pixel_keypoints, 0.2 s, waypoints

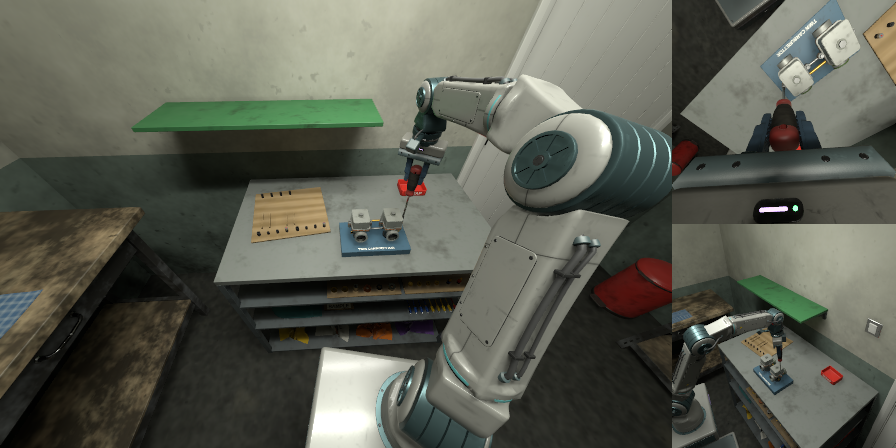R 231 -136 664, 3 66 75, -85 -37 36, 31. Camera 672, 0 -69 -72

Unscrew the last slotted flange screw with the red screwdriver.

R589374504584431516570430490
